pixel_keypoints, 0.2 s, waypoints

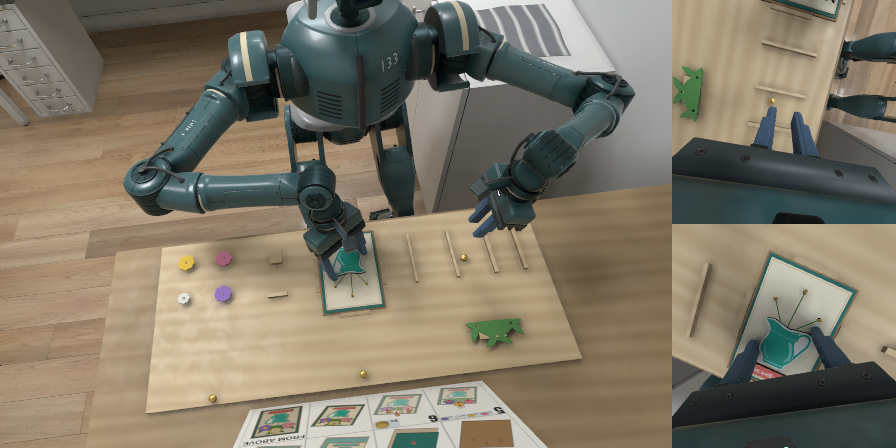R 23 77 907, 26 67 70, -74 60 -30, 73. L 271 2 845, -26 51 82, -10 -86 50, 22. Base. Camera 851, -5 -50 -86

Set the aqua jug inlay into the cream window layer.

R494496499529530502490579496 B500500500
